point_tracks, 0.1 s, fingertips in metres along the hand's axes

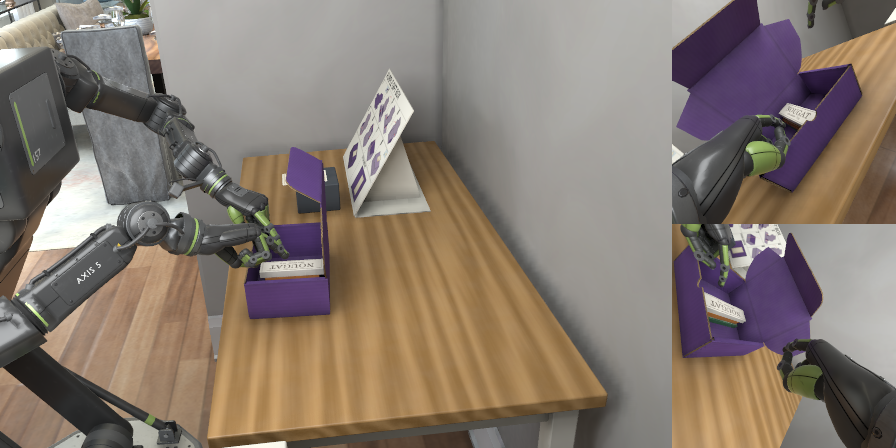R -123 90 1061, 53 79 31, 65 -61 45, 0, tips 33 78 94, 29 110 121, 6 40 64, -10 38 59, -22 37 55. L -169 41 1365, 27 90 34, -87 8 49, 0, tips 33 -79 92, 29 -110 121, 5 -40 64, -10 -38 59, -22 -37 54. Base. Camera 701, -6 -89 -45
0: (219.6, 220.3, 1.023)
1: (257.2, 280.9, 1.056)
2: (265.6, 273.1, 1.065)
3 thumb: (0.033, 0.078, 0.094)
4 index: (0.029, 0.110, 0.121)
5 middle: (0.006, 0.040, 0.064)
6 ring: (-0.010, 0.038, 0.059)
7 little: (-0.022, 0.037, 0.055)
10: (238.7, 190.9, 1.324)
11: (253.1, 242.3, 1.370)
12: (260.6, 241.7, 1.360)
13 thumb: (0.033, -0.079, 0.092)
14 index: (0.029, -0.110, 0.121)
15 middle: (0.005, -0.040, 0.064)
16 ring: (-0.010, -0.038, 0.059)
17 little: (-0.022, -0.037, 0.054)
base: (0.000, 0.000, 0.000)

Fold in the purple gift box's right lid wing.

0: (227.4, 229.0, 1.002)
1: (258.9, 290.8, 1.047)
2: (268.0, 283.3, 1.055)
10: (239.0, 196.1, 1.329)
11: (252.8, 246.8, 1.377)
12: (260.3, 246.3, 1.367)
13 thumb: (0.034, -0.070, 0.102)
14 index: (0.029, -0.111, 0.121)
16 ring: (-0.010, -0.037, 0.059)
17 little: (-0.022, -0.037, 0.055)
